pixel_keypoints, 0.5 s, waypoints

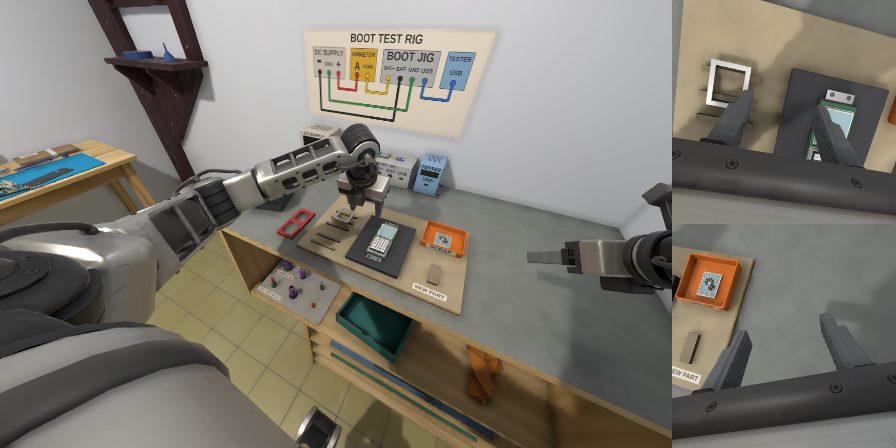R 402 62 406, 4 14 99, 100 4 -4, 70. L 79 -39 593, 17 51 84, 88 31 -36, 60. Base. Camera 436, 0 -75 -66

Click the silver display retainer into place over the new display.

R807551500 L502422565522472558496461555 B500500500
